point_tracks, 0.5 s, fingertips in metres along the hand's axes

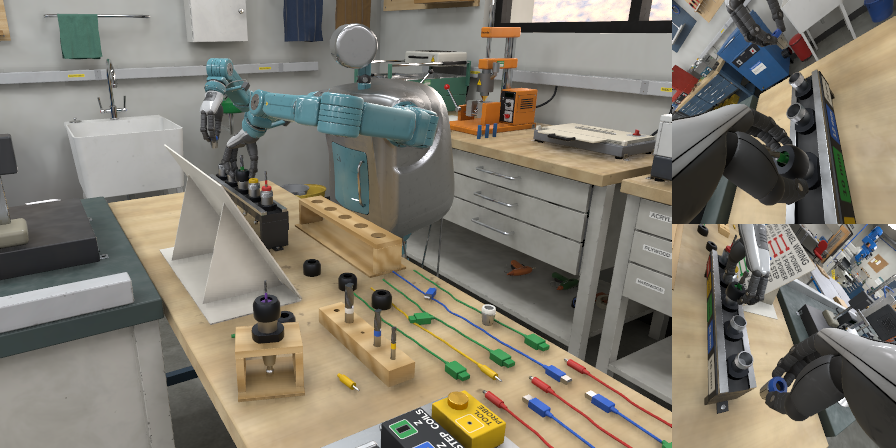R -378 -270 1677, 0 94 34, -26 33 -91, 17, tips 16 31 124, 24 63 125, 6 63 125. L -258 -139 1501, 0 95 32, 86 16 -48, 44, tips 15 -17 124, 24 -76 125, 6 -77 125. Base. Camera 521, 0 -94 -34
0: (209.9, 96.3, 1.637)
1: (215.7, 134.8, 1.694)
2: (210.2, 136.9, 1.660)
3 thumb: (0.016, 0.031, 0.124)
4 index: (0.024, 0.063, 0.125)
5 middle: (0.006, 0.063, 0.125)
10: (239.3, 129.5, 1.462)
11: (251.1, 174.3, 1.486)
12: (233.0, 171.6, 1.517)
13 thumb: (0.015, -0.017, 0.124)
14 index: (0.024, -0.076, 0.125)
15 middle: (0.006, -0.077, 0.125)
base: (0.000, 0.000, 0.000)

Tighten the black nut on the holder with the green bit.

0: (209.9, 96.3, 1.637)
1: (214.6, 135.2, 1.687)
2: (211.3, 136.4, 1.667)
3 thumb: (0.019, 0.053, 0.116)
4 index: (0.021, 0.050, 0.120)
5 middle: (0.006, 0.054, 0.121)
10: (238.9, 129.5, 1.462)
11: (252.9, 171.4, 1.516)
12: (230.3, 174.1, 1.489)
